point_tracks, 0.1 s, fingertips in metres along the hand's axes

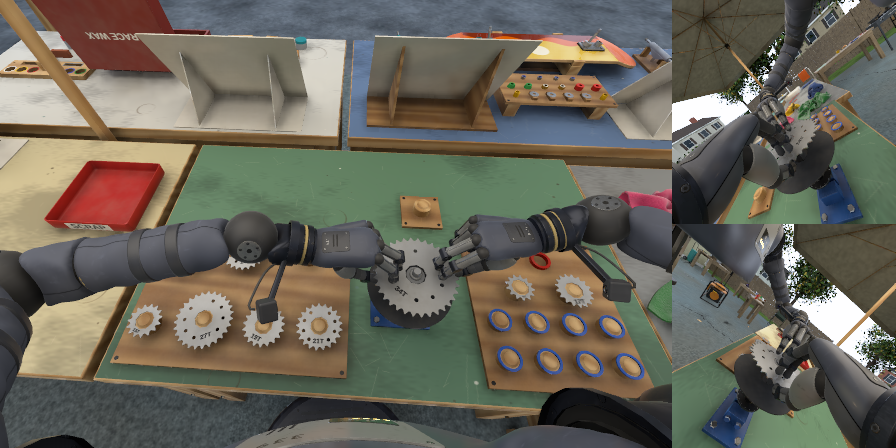R 189 79 503, -57 51 65, -82 -25 -52, 15, tips 15 32 124, 23 61 125, 6 63 124, -10 43 56, -22 42 51. L 79 85 498, 57 45 69, -82 33 46, 15, tips 15 -30 124, 23 -59 124, 6 -60 124, -10 -43 56, -22 -42 51. Base. Head -5 55. Camera 621, 0 -57 -82
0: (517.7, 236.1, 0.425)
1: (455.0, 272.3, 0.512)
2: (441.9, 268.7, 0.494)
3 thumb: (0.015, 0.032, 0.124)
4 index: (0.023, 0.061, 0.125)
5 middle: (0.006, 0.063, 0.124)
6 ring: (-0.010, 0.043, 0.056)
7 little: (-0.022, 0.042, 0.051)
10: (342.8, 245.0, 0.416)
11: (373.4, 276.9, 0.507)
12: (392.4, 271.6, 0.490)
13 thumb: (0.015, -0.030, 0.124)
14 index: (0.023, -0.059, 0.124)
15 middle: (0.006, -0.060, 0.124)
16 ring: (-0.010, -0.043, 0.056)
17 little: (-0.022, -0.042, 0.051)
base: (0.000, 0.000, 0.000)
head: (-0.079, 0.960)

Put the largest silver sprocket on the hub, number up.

0: (515.2, 237.9, 0.429)
1: (450.8, 272.8, 0.513)
2: (443.3, 270.8, 0.503)
3 thumb: (0.015, 0.043, 0.121)
4 index: (0.023, 0.060, 0.124)
5 middle: (0.006, 0.059, 0.123)
6 ring: (-0.010, 0.043, 0.055)
7 little: (-0.021, 0.042, 0.051)
10: (342.6, 246.6, 0.420)
11: (376.3, 277.1, 0.507)
12: (387.3, 274.1, 0.498)
13 thumb: (0.015, -0.042, 0.120)
14 index: (0.023, -0.057, 0.124)
15 middle: (0.006, -0.060, 0.125)
16 ring: (-0.010, -0.044, 0.056)
17 little: (-0.021, -0.041, 0.051)
